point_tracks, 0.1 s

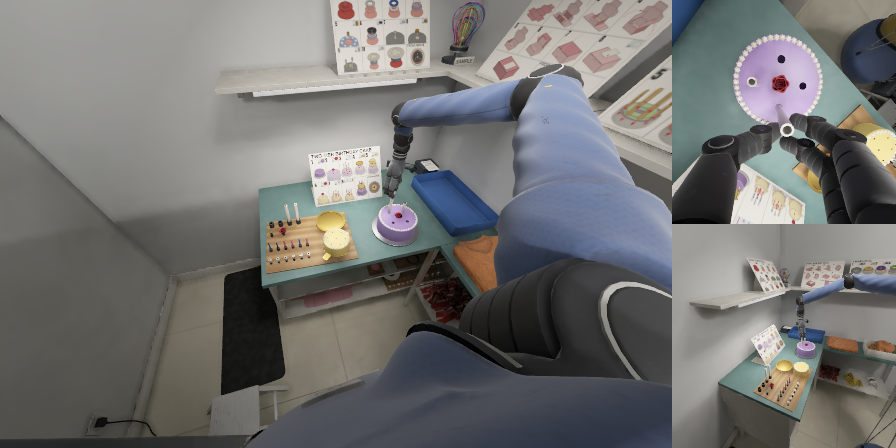R 271 -153 1087, -2 77 64, -61 50 -61, 1, tips 0 -13 176, 15 16 179, -15 5 175. Base. Camera 911, 0 -68 -73
0: (395.6, 168.7, 1.010)
1: (391.9, 190.7, 1.094)
2: (389.9, 192.5, 1.081)
3: (0.000, -0.013, 0.176)
4: (0.015, 0.016, 0.179)
5: (-0.015, 0.005, 0.175)
base: (0.000, 0.000, 0.000)

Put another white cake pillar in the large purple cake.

0: (395.4, 169.7, 1.014)
1: (391.7, 191.5, 1.097)
2: (389.8, 193.3, 1.085)
3: (0.000, -0.007, 0.174)
4: (0.015, 0.005, 0.175)
